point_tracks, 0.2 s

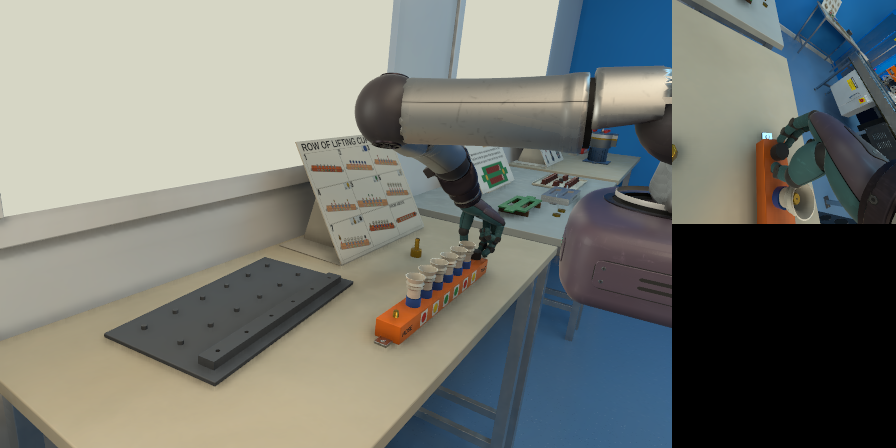R 314 61 1103, -7 96 28, 91 -6 41, 31, tips 15 24 124, 24 70 125, 6 70 125, -9 40 64, -21 39 58. Base. Camera 418, 6 -95 -29
0: (481.8, 198.5, 1.069)
1: (464.7, 250.7, 1.092)
2: (482.4, 248.9, 1.113)
3: (0.015, 0.024, 0.124)
4: (0.024, 0.070, 0.125)
5: (0.006, 0.070, 0.125)
6: (-0.009, 0.040, 0.064)
7: (-0.021, 0.039, 0.058)
base: (0.000, 0.000, 0.000)

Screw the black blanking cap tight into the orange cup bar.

0: (482.4, 198.4, 1.066)
1: (469.7, 251.6, 1.087)
2: (479.4, 247.9, 1.116)
3: (0.015, 0.029, 0.124)
4: (0.024, 0.069, 0.125)
5: (0.006, 0.066, 0.125)
6: (-0.010, 0.040, 0.065)
7: (-0.021, 0.039, 0.059)
